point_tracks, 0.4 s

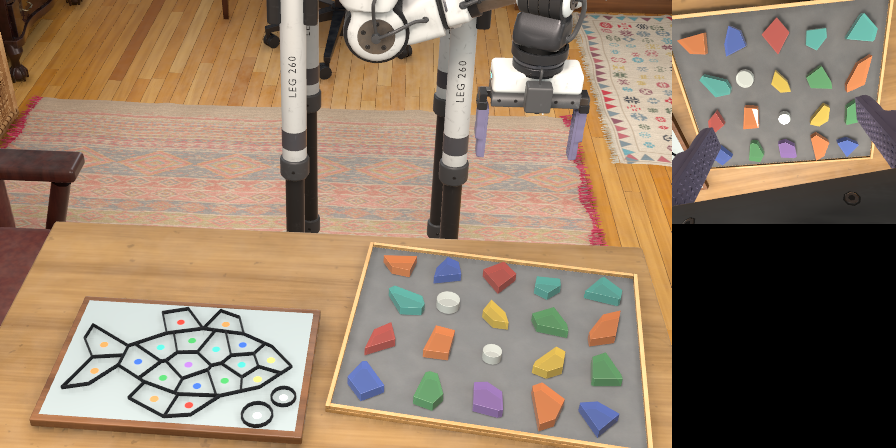R 254 -102 1254, 0 80 60, 100 4 -5, 110. Base. Camera 946, 0 -80 -60
0: (536.6, 65.5, 1.182)
1: (476.1, 145.0, 1.257)
2: (574.2, 148.1, 1.251)
base: (0.000, 0.000, 0.000)

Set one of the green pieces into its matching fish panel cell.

0: (537.4, 71.0, 1.185)
1: (492.0, 150.7, 1.258)
2: (559.7, 152.4, 1.255)
